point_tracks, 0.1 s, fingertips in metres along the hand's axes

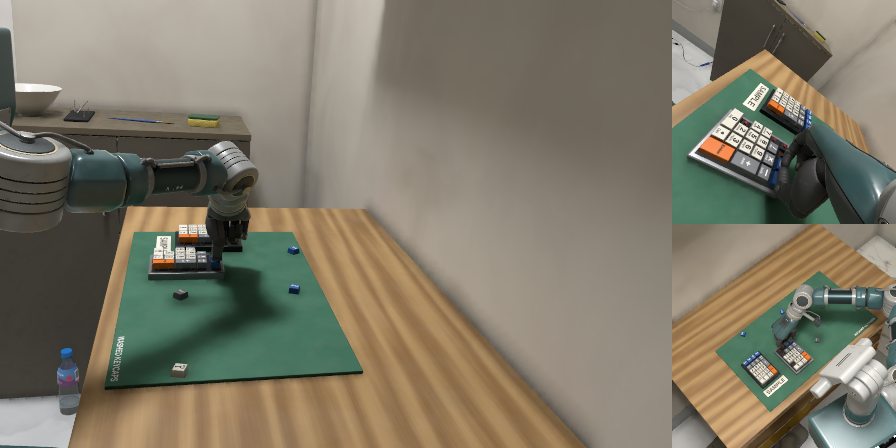R -217 64 1105, -10 94 32, -15 -34 93, 0, tips 18 37 106, 19 52 106, 7 44 65, -10 43 57, -22 41 52. Base. Camera 463, 9 -94 -32
0: (218.5, 195.4, 1.067)
1: (215.9, 260.3, 1.096)
2: (216.2, 256.0, 1.115)
3 thumb: (0.018, 0.037, 0.106)
4 index: (0.019, 0.052, 0.106)
5 middle: (0.007, 0.044, 0.065)
6 ring: (-0.010, 0.043, 0.057)
7 little: (-0.022, 0.041, 0.052)
base: (0.000, 0.000, 0.000)

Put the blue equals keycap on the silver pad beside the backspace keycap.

0: (218.2, 194.3, 1.068)
1: (215.6, 259.7, 1.095)
2: (216.0, 254.4, 1.118)
3 thumb: (0.018, 0.030, 0.106)
4 index: (0.018, 0.063, 0.107)
5 middle: (0.007, 0.043, 0.073)
6 ring: (-0.010, 0.042, 0.061)
7 little: (-0.021, 0.039, 0.058)
